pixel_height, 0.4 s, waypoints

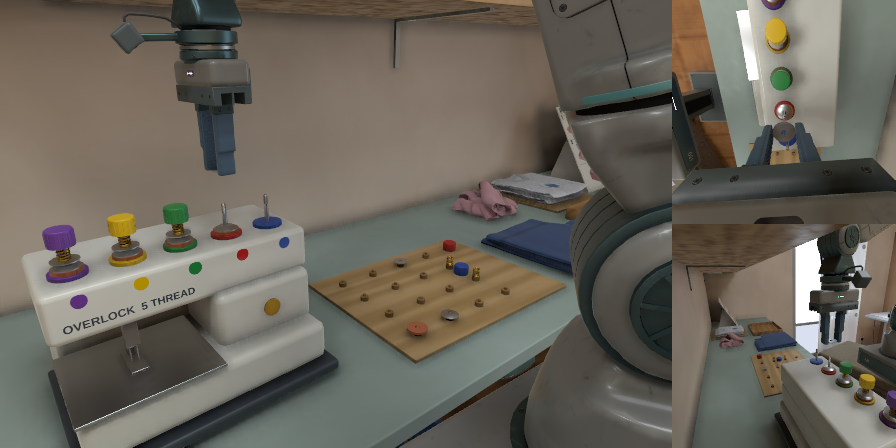R -148 116 559, 0 100 0, -62 0 79, 29. Base. Camera 418, -1 34 94, 100 2 0

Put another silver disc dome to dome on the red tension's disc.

R219175285500500500491 B500500500
